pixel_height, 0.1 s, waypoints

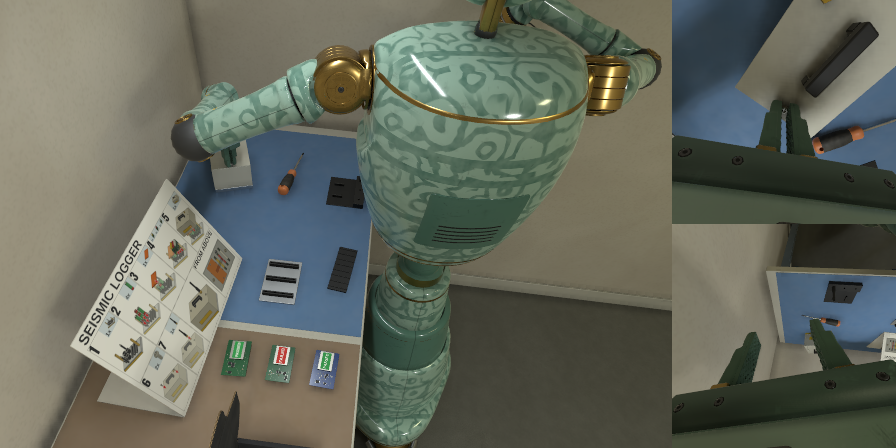R 383 649 1164, -47 85 22, 2 26 -97, 58. L -257 933 1044, 0 100 2, 77 -1 64, 8. Base. Camera 1040, 4 75 66, 100 -5 0

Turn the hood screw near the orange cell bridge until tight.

R469057391 L229160107499539501492 B500500500
